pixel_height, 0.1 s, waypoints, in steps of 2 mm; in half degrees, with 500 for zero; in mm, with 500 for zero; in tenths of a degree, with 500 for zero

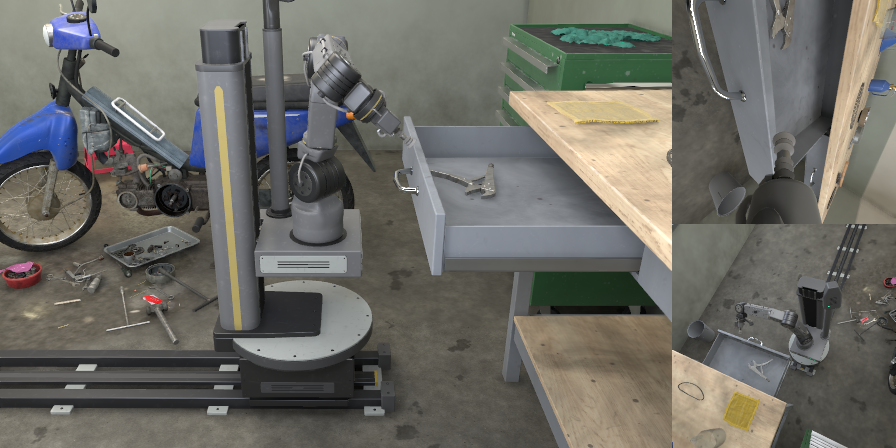R 147 373 1209, 75 66 -1, 65 -73 19, 40. Base. Camera 1282, 0 41 91, 100 1 0

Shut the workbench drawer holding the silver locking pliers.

R399153448499500482500 B500500500
